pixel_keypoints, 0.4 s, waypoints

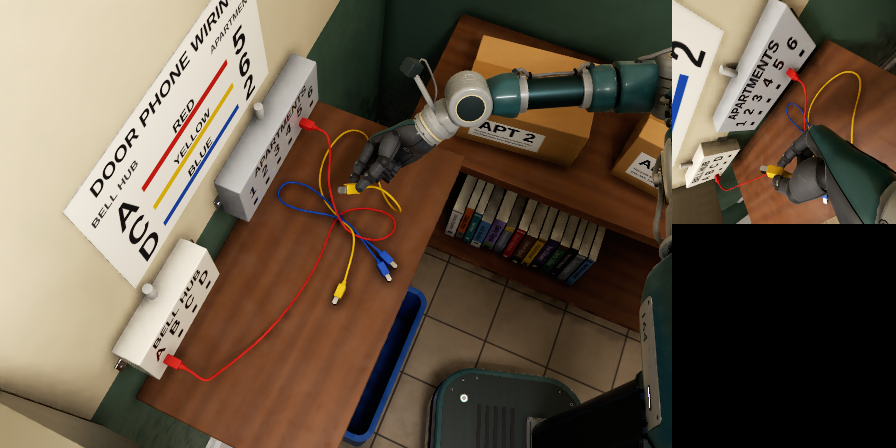R 36 -68 1060, -60 79 -13, -42 -17 89, 3, tips 14 33 124, 16 58 125, 6 45 62, -10 43 56, -22 42 51. Base. Camera 1112, -1 -41 -91

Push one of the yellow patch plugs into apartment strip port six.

R571323546521380540519383537t501509498i501491497m500499501r500498501l500500500 B500500500
